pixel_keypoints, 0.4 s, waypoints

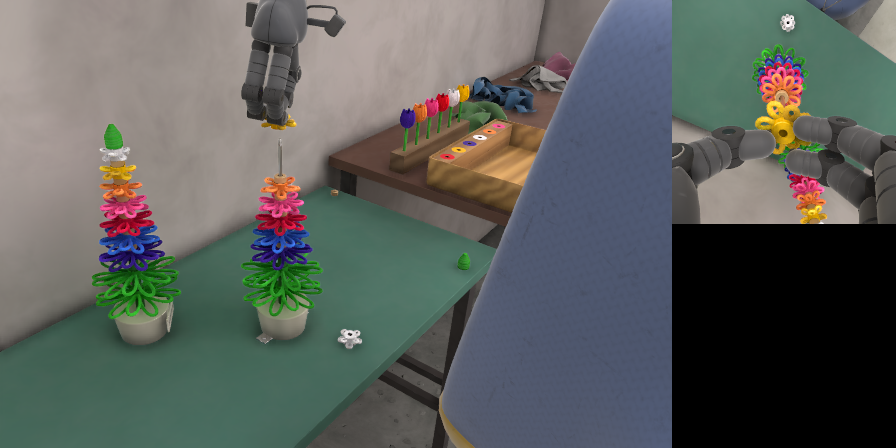R -90 -157 865, -13 88 47, -21 43 -88, 11, tips 0 -19 159, 15 17 161, -15 12 159. Camera 674, 3 -87 -49

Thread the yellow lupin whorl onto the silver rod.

R445234511440353504436360516t500502498i500495498m500501500
